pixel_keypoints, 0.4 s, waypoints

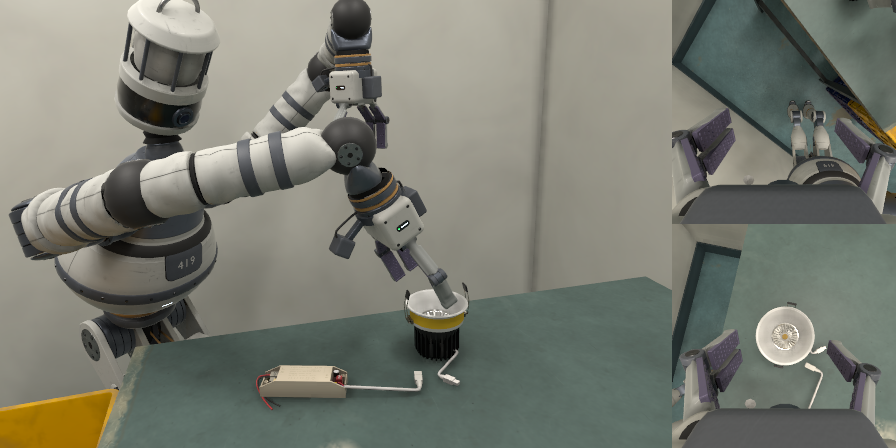R 124 84 725, 48 77 43, 36 27 -89, 106. L 39 -126 944, 6 95 31, -57 29 -77, 120. Camera 1220, -6 -95 -31

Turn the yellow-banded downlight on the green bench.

R563523525577594521625646525 L517293500
